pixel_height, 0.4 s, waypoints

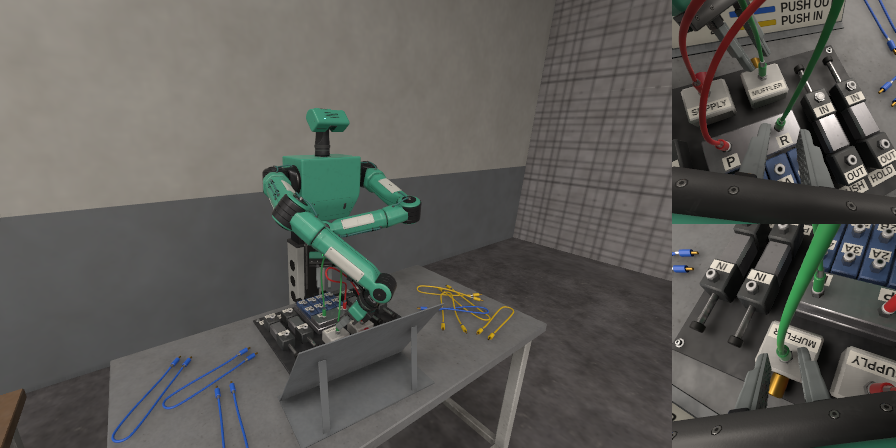R 28 612 906, -57 77 28, 45 0 90, 28. L -37 543 1038, 2 77 -63, -100 -1 -5, 28. Base. Camera 706, 0 29 96, 100 -1 0

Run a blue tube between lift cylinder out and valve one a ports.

R345318112 L335271205516490507500 B500500500
